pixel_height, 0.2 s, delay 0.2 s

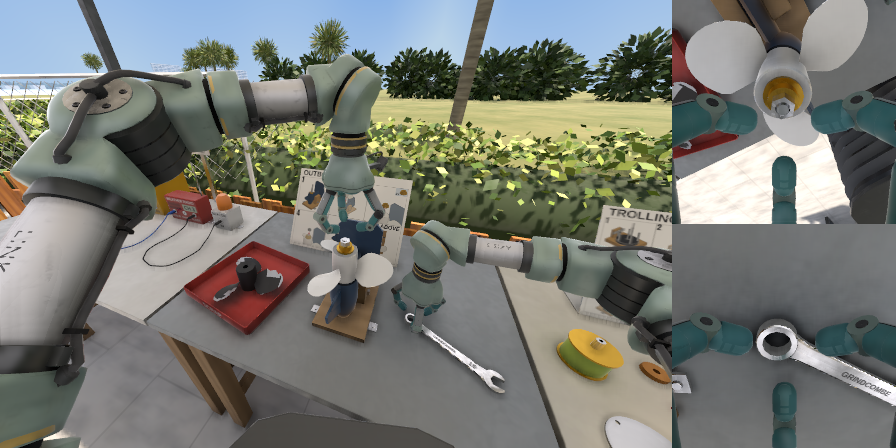R 203 512 375, 0 100 0, 67 0 -74, 46, tips 0 -31 133, 27 16 133, -26 16 133. L 21 244 387, 0 100 0, 93 0 -36, 40, tips 0 28 132, 24 -14 133, -25 -14 132. Base. Camera 535, 0 52 85, 100 0 0

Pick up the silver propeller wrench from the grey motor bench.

R411320003500500500501t500500500i500500500m500500499 L346226291500500500501t500500500i500500500m499500500 B500500500
